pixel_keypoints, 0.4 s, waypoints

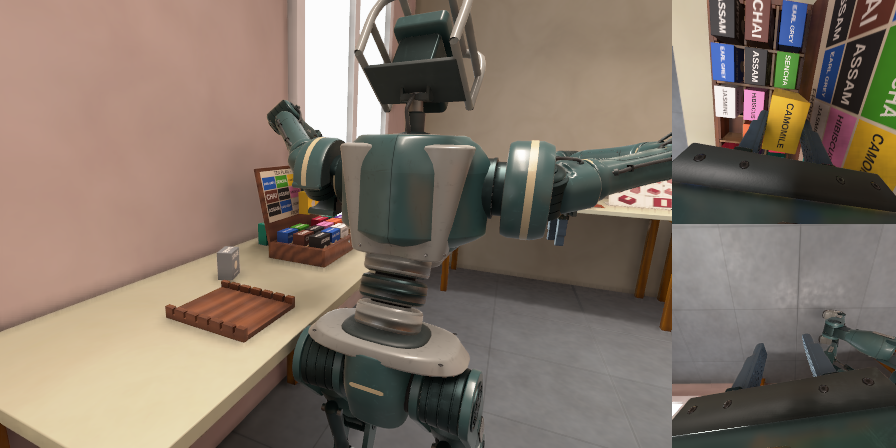R 608 40 1032, -1 98 22, -22 21 -95, 51. L -103 -114 1408, -7 99 9, -85 -11 51, 43. Base. Camera 405, 2 -98 -22

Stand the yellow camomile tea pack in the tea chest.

R723456500 L477432516468478513480480520 B500500500
